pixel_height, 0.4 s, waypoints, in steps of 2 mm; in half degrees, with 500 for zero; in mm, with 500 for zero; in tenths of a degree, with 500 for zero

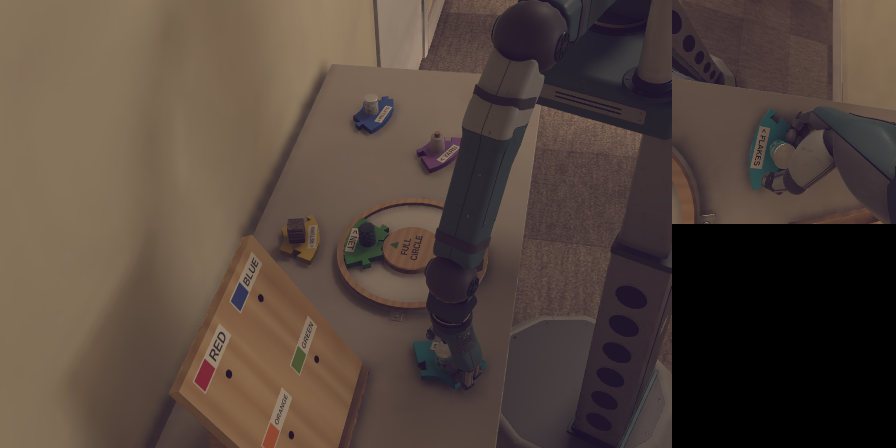R 83 1117 817, -36 80 48, 49 60 -63, 40, tips 16 13 124, 22 66 96, 5 70 101. Base. Camera 2039, -6 70 72, 100 9 0

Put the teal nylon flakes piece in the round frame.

R442352460500500500492t497510500i500499499m500499500 B500500500
